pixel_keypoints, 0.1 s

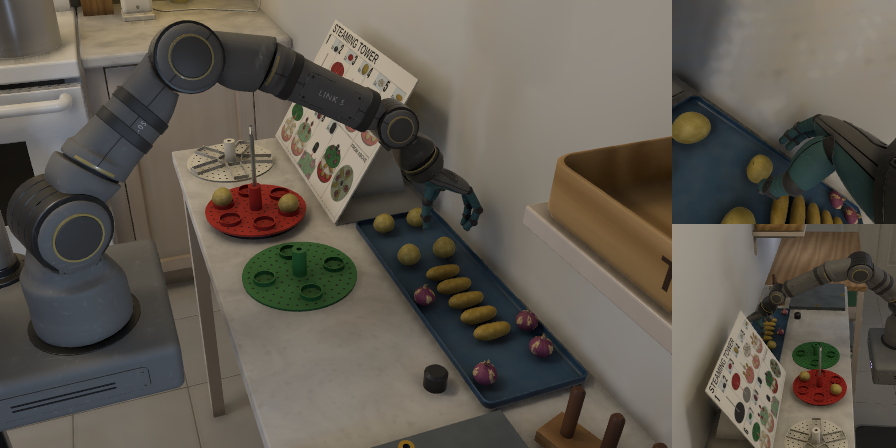R 185 -2 1088, -1 85 52, 99 -6 12, 53, tips 13 7 105, 18 72 106, 3 72 106. Base. Camera 639, 1 -85 -53

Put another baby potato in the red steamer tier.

R617414505587511504632506505t500500500i500500500m500500500 B500500500
